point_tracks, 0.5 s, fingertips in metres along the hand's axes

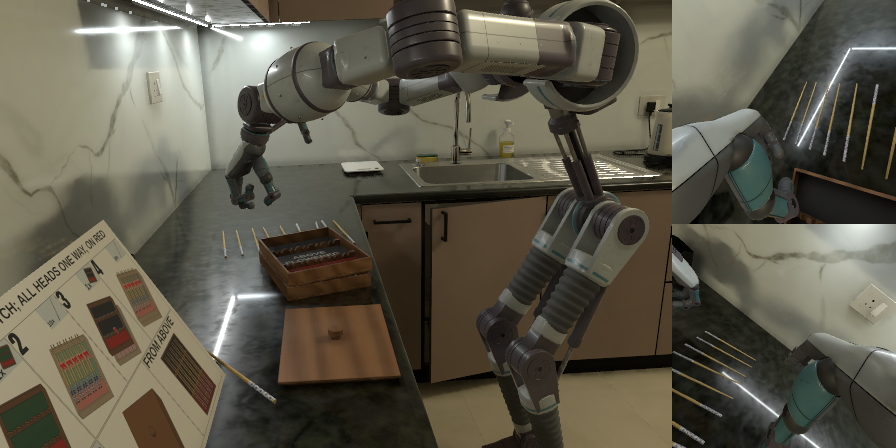R -155 -252 1686, 4 96 28, -98 9 -16, 119, tips 21 -14 152, 30 130 154, 6 130 154. L -187 -38 1357, 29 95 13, 83 -18 -52, 22, tips 24 -25 134, 26 -81 135, 8 -55 93. Base. Camera 1284, -4 -96 -28
0: (280.5, 97.8, 1.653)
1: (306.2, 137.3, 1.697)
2: (259.8, 140.2, 1.675)
3 thumb: (0.021, -0.014, 0.152)
4 index: (0.030, 0.130, 0.154)
5 middle: (0.006, 0.130, 0.154)
10: (241.7, 159.2, 1.341)
11: (263.9, 205.5, 1.345)
12: (250.5, 209.0, 1.368)
13 thumb: (0.024, -0.025, 0.134)
14 index: (0.026, -0.081, 0.135)
15 middle: (0.008, -0.055, 0.093)
base: (0.000, 0.000, 0.000)

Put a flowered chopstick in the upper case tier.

0: (280.5, 97.6, 1.653)
1: (306.2, 137.2, 1.697)
2: (259.8, 140.1, 1.675)
5 middle: (0.006, 0.130, 0.155)
10: (228.6, 161.6, 1.369)
11: (246.6, 208.0, 1.388)
12: (236.2, 210.2, 1.394)
13 thumb: (0.024, -0.036, 0.133)
14 index: (0.027, -0.076, 0.135)
